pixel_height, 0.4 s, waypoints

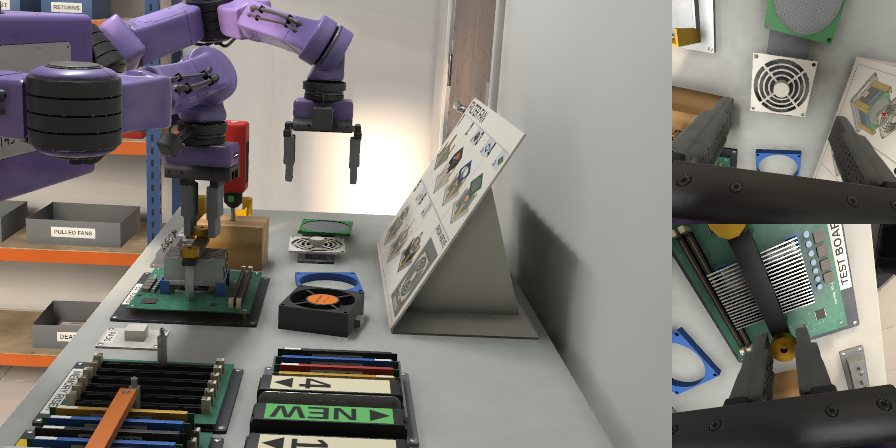R -179 324 1250, 0 100 0, -98 0 18, 25. L -13 280 1455, 0 100 -1, 100 0 -2, 94. Base. Camera 415, 1 24 97, 100 -4 0

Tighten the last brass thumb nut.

R201226091500541500489 L320174135500500500500 B500500500
